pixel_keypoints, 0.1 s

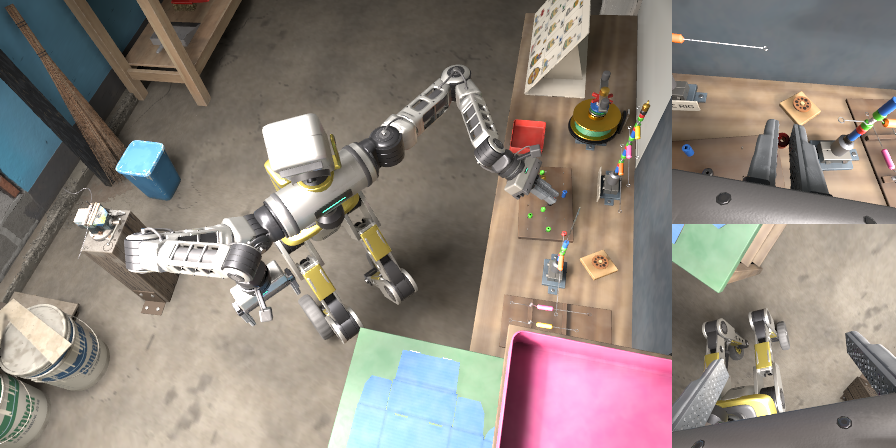R -140 181 1156, 19 52 84, -82 56 -16, 110. L 570 -73 1359, 83 55 13, -47 80 -38, 12. Base. Camera 1388, -19 -51 -84

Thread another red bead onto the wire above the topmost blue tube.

L682419459717463459720452458 B500500500
